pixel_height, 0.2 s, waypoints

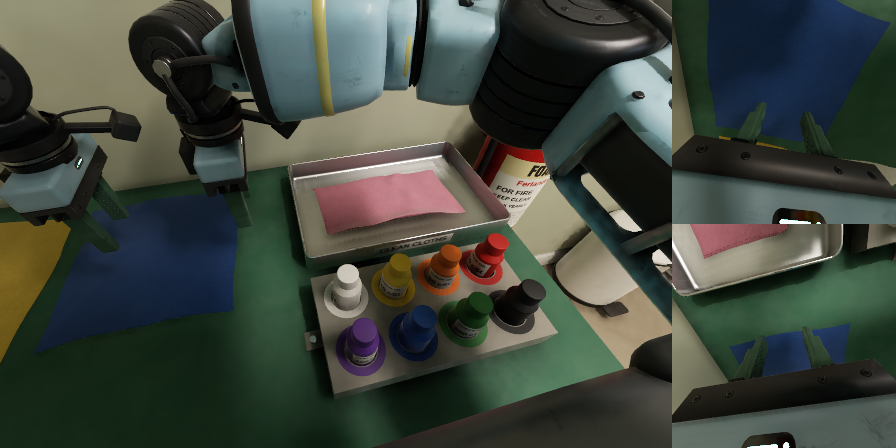R -138 311 297, 0 100 -1, 24 -1 -97, 49. L -310 311 254, 0 100 0, 24 0 -97, 49. Base. Head -14 50. Camera 391, 0 77 64, 100 0 0

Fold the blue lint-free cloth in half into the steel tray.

R218212070500500500500 L087235070500500500500
